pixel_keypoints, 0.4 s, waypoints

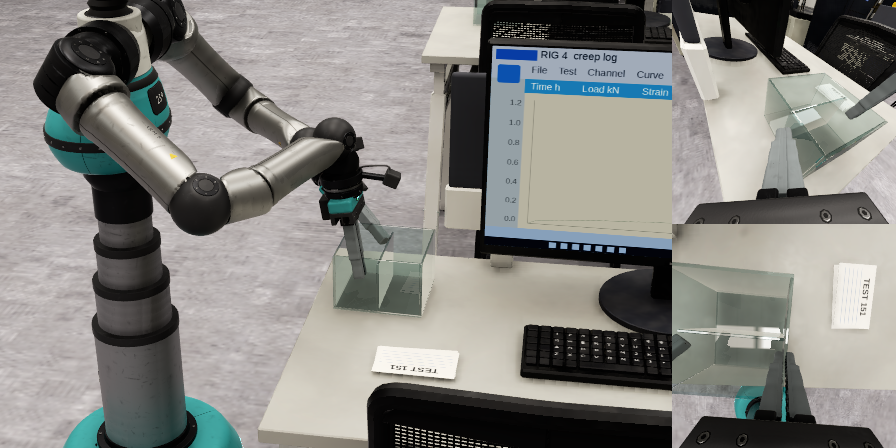R 38 75 1846, 18 91 36, -24 40 -89, 4. L 81 22 1982, 57 73 -38, -61 7 -79, 0. Camera 927, -2 -91 -42

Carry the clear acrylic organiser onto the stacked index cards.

R509435493524532492522539494 L505417491540490490546488490
